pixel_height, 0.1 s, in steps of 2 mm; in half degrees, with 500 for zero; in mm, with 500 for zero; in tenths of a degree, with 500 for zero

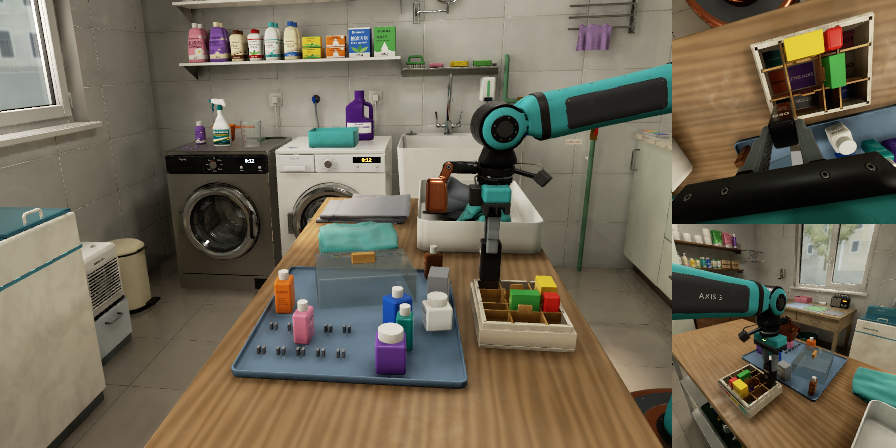R 288 341 968, 0 100 0, -16 0 -99, 32. Base. Camera 1293, -1 29 96, 100 3 0

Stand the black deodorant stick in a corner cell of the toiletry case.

R490244474500500500490 B500500500
